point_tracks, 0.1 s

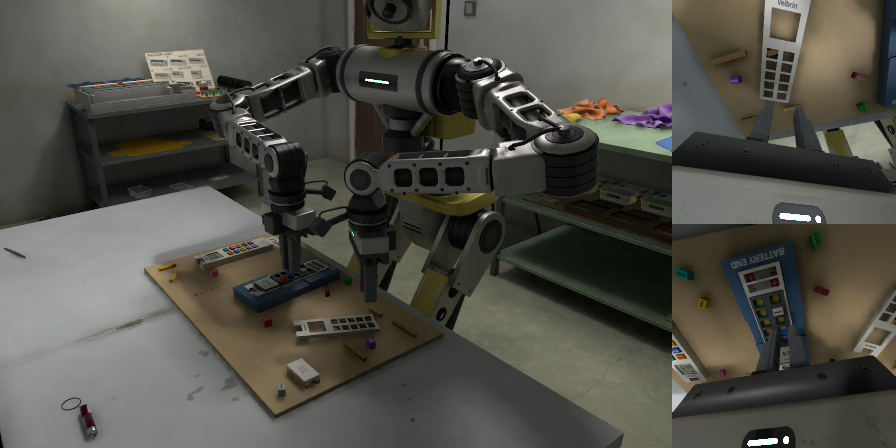R -87 79 1062, 2 93 38, 65 28 -71, 13. L 55 114 948, 3 93 37, -14 -37 92, 29. Base. Camera 1250, -2 -93 -38
0: (286.6, 205.6, 1.017)
1: (284.9, 261.0, 1.074)
2: (294.9, 266.6, 1.051)
10: (366.6, 224.5, 0.903)
11: (364.4, 282.3, 0.970)
12: (369.9, 295.7, 0.926)
base: (0.000, 0.000, 0.000)

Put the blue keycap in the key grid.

0: (286.5, 208.0, 1.020)
1: (285.3, 263.4, 1.075)
2: (294.3, 268.4, 1.055)
10: (366.6, 224.5, 0.903)
11: (364.4, 282.3, 0.971)
12: (369.9, 295.7, 0.926)
